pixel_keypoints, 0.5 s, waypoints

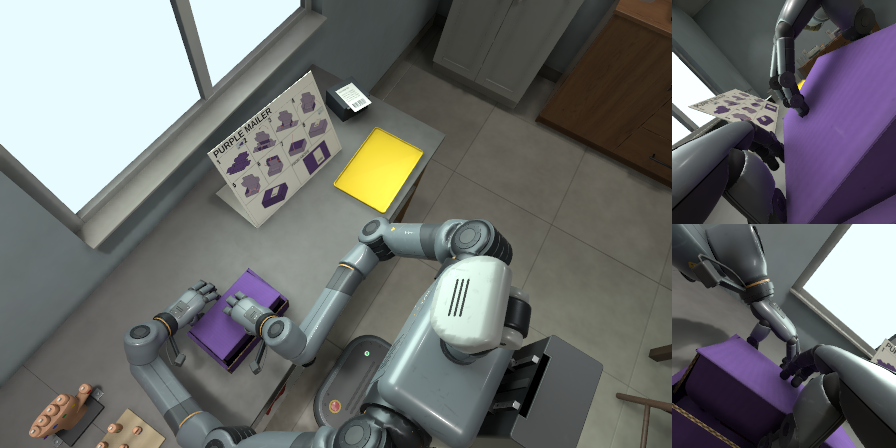R -243 254 1118, -21 31 93, -75 -66 5, 73, tips 17 5 124, 28 93 124, 6 95 124, -16 90 121. L -358 229 1178, 13 16 98, -54 84 -7, 48, tips 17 -16 123, 27 -80 125, 6 -81 124, -16 -84 121. Camera 1232, 6 -44 -90

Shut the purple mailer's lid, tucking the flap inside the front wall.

R409637509424665502403635511t501509500i499493501m500494500r500497500 L351623500364638500379603500t500506500i500497500m500497501r500500500
